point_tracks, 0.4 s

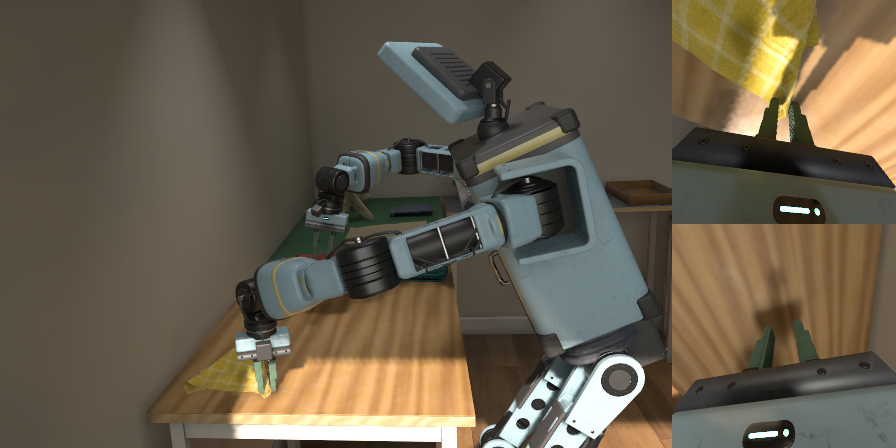R -39 85 1800, -14 97 18, -98 -16 11, 28. L -148 346 1392, 7 97 22, 98 -10 15, 16. Base. Camera 1430, -6 -97 -22
0: (327.0, 211.2, 1.779)
1: (329.5, 255.0, 1.797)
2: (312.5, 252.1, 1.802)
10: (260.8, 332.1, 1.365)
11: (274.4, 383.4, 1.394)
12: (257.7, 385.8, 1.389)
base: (0.000, 0.000, 0.000)

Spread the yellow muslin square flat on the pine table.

0: (326.8, 211.3, 1.778)
1: (329.4, 255.1, 1.797)
2: (312.3, 252.2, 1.802)
10: (259.5, 333.8, 1.365)
11: (271.6, 385.2, 1.394)
12: (258.4, 387.1, 1.389)
